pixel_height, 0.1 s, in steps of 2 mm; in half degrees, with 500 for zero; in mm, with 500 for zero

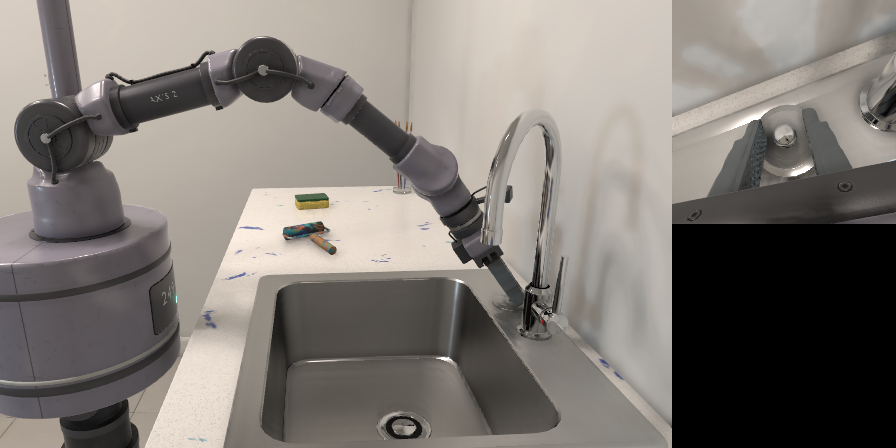R 314 394 853, 58 81 -6, -10 0 -99, 36. Camera 1331, 0 30 95, 100 1 0

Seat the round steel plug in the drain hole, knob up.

R514291468500500500500
